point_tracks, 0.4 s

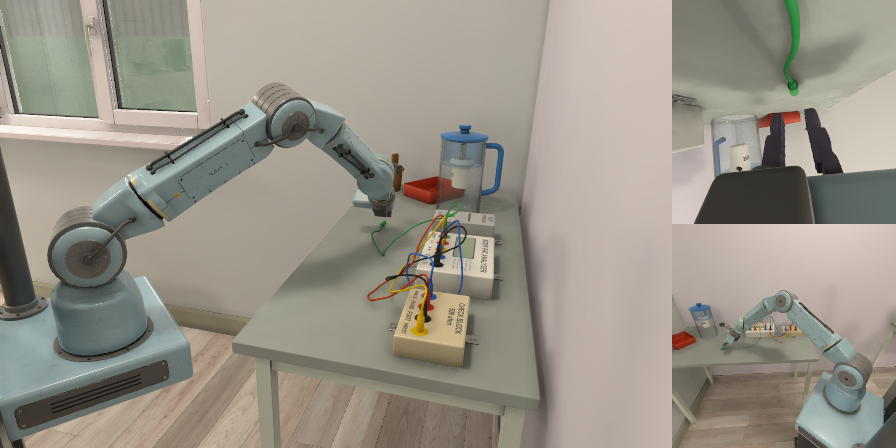R 137 -31 1340, 23 43 87, -95 -11 30, 21. Base. Camera 1268, 0 -94 -35
0: (379.2, 189.8, 1.235)
1: (393.4, 212.3, 1.334)
2: (378.3, 210.8, 1.346)
base: (0.000, 0.000, 0.000)

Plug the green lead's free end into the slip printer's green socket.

0: (377.9, 199.6, 1.262)
1: (391.8, 220.9, 1.360)
2: (377.1, 219.3, 1.373)
